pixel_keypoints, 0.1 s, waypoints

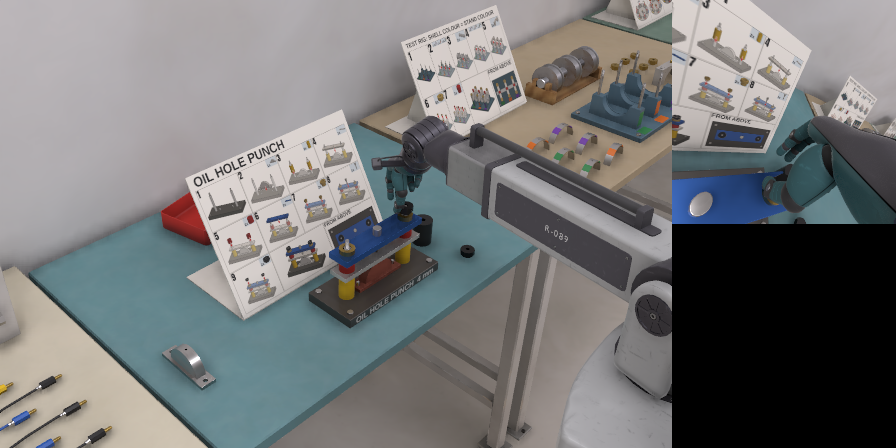R 127 -48 1620, -1 82 57, -17 -56 81, 34, tips 22 24 122, 24 73 123, 6 73 123, -8 32 78, -19 33 70. Base. Camera 1858, 0 -82 -57

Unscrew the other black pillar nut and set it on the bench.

R568391496569478495562454498t491493501i500500500m500500500r500500500l501500499 B500500500
